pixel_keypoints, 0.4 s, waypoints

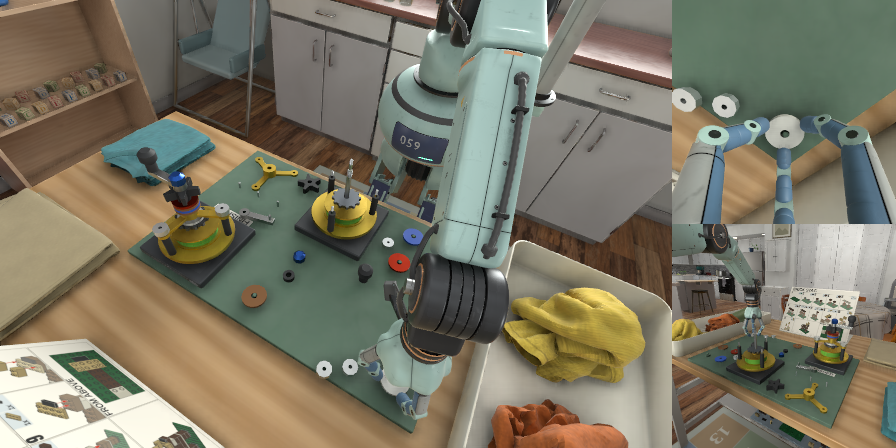R 92 237 498, -8 66 74, 96 24 -11, 39, tips 0 -27 146, 25 15 146, -23 13 146. Base. Camera 553, 8 -66 -75

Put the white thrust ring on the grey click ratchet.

R584657457547702463576715466t500510497i486493495m514493494 B500500500
